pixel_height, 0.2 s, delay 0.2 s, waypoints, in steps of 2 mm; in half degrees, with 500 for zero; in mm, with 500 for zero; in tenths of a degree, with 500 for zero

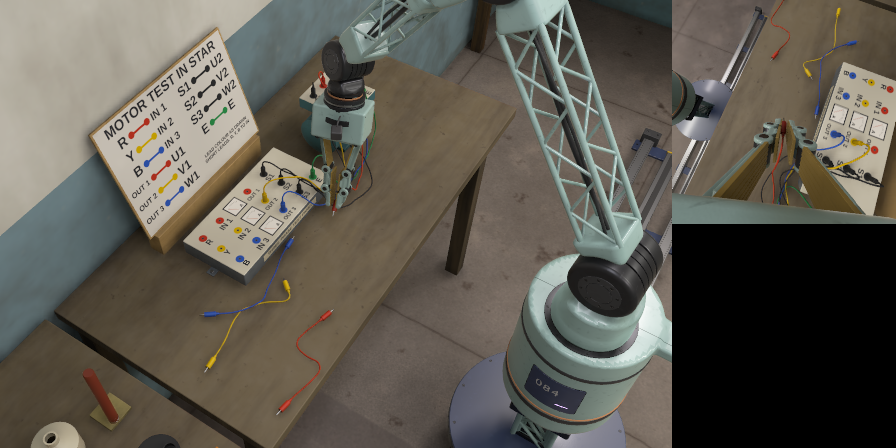R -9 1338 1140, -8 95 -30, -94 2 33, 10. Base. Camera 2281, 0 78 62, 100 1 0

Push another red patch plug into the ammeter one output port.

R306181484533517487490 B500500500
